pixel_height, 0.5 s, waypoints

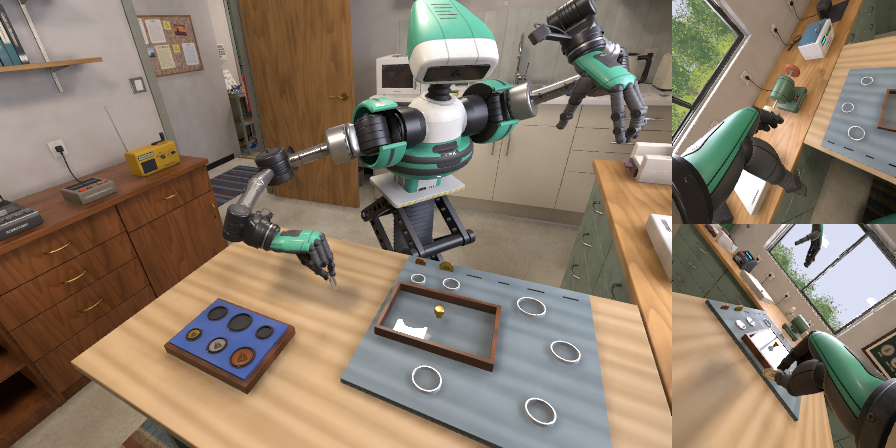R -53 451 582, 46 86 -22, 88 -47 -3, 0, tips 15 39 124, 17 53 126, 7 45 62, -10 43 56, -22 42 51. L 478 201 655, 0 100 0, -40 0 92, 96, tips 15 12 123, 21 -106 124, 4 -106 125, -13 -107 122, -28 -104 102. Base. Camera 564, -4 49 87, 100 8 0

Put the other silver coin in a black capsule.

R256291098504555474500t501511496i502488496m500500500r500500500l501500500 L590128363500500500500 B500500500
